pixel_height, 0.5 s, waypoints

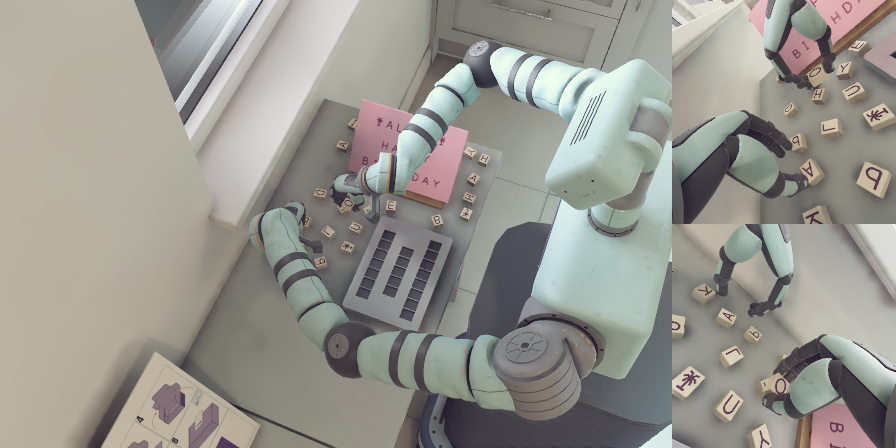R -52 1344 799, -1 100 0, -86 -1 51, 21, tips 13 22 104, 18 56 106, 4 56 105. L -157 1347 738, 0 100 0, -11 0 -99, 32, tips 13 -16 105, 18 -62 105, 4 -61 105. Base. Camera 1403, -5 87 49, 100 6 0

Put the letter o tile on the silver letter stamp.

R372251052500486499485t500504499i500497499m500498500 L297230056500500500499i500500500m500500500 B500500500
